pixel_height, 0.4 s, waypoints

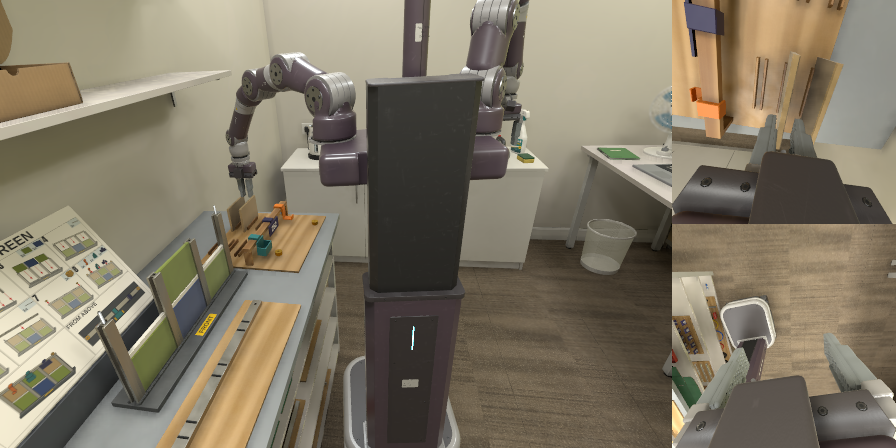R 523 350 1199, 0 100 0, 100 0 -1, 94. L -380 542 1322, 0 100 0, -98 0 20, 20. Base. Camera 683, -2 47 88, 100 5 0

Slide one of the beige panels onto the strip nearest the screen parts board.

R497141333 L247200108500500500500 B500500500
